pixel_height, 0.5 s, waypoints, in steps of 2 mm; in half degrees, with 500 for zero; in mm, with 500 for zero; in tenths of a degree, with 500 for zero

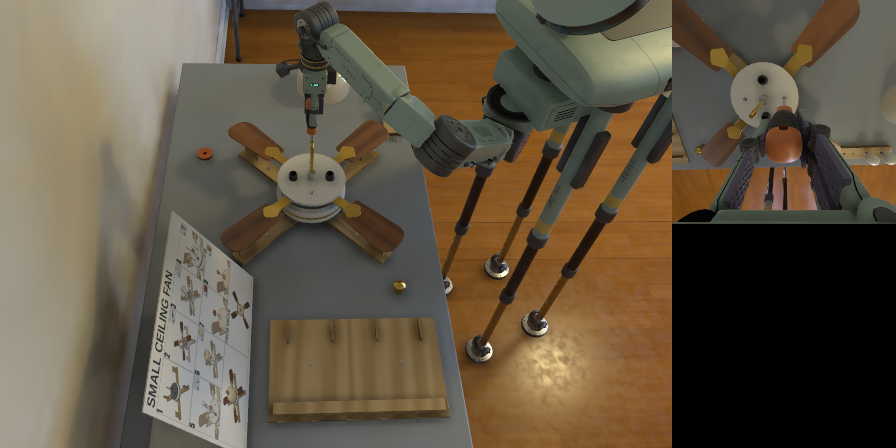R -2 988 1082, 0 100 0, -1 0 100, 31. Base. Camera 2042, 4 79 61, 100 -5 0

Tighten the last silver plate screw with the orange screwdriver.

R312111527500363500495
